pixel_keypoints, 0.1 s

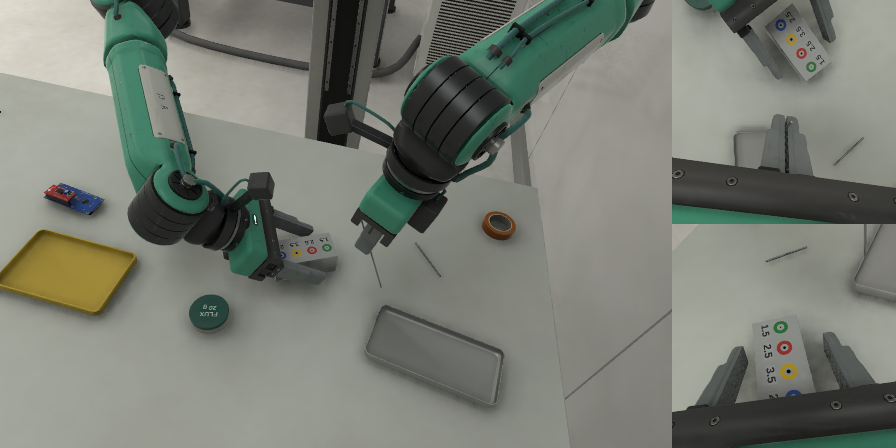R -39 40 664, 74 29 61, 23 74 -63, 75. L 38 20 564, -31 56 77, 51 -58 63, 1. Camera 552, 10 -66 -74

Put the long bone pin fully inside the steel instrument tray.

R400509506468522489476568525 L576433496543528492537541497
